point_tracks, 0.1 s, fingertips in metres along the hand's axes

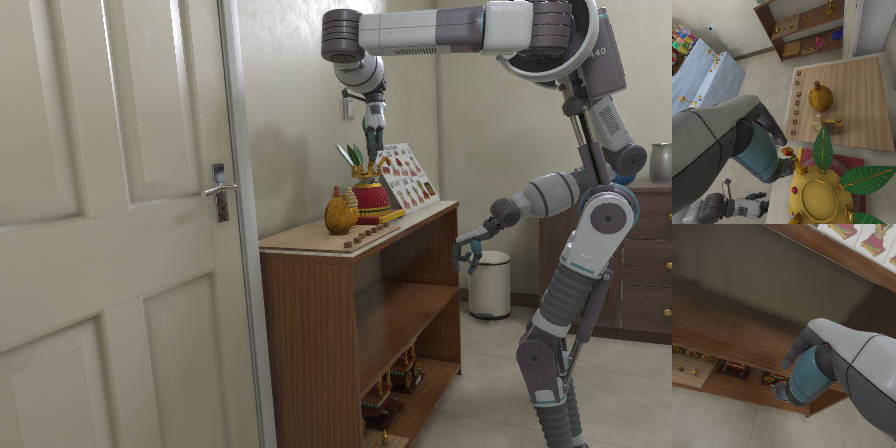R 473 165 1878, -11 99 7, -79 -13 60, 15, tips 21 33 153, 23 82 155, 9 54 93. L 123 -238 1725, 1 92 40, -13 -39 91, 14, tips 22 -34 153, 23 -82 155, 9 -54 91. Base. Camera 1119, -6 -98 -16
0: (467.4, 235.4, 1.869)
1: (467.8, 268.5, 1.868)
2: (458.8, 266.8, 1.889)
3 thumb: (0.021, 0.033, 0.153)
4 index: (0.023, 0.082, 0.155)
5 middle: (0.009, 0.054, 0.093)
10: (372.0, 117.3, 1.678)
11: (370.3, 151.4, 1.741)
12: (372.2, 154.1, 1.710)
13 thumb: (0.022, -0.034, 0.153)
14 index: (0.023, -0.082, 0.155)
15 middle: (0.009, -0.054, 0.091)
base: (0.000, 0.000, 0.000)

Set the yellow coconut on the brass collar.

0: (467.4, 235.4, 1.869)
1: (467.8, 268.5, 1.868)
2: (458.8, 266.7, 1.888)
3 thumb: (0.022, 0.034, 0.153)
4 index: (0.023, 0.082, 0.154)
10: (372.0, 108.1, 1.665)
11: (369.7, 142.8, 1.728)
12: (372.2, 145.3, 1.696)
15 middle: (0.008, -0.054, 0.092)
